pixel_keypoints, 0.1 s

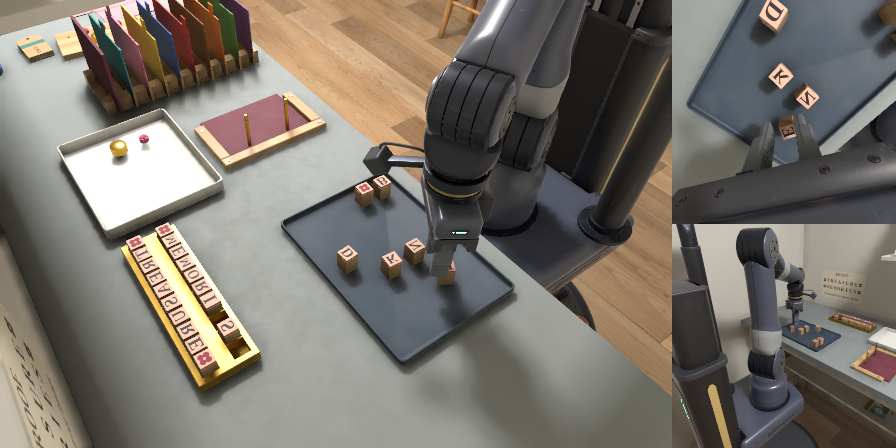R 125 40 696, -1 68 73, -2 -73 68, 26. Base. Camera 1390, 0 -68 -74

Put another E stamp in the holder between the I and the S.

R628439503615566503607523502 B500500500
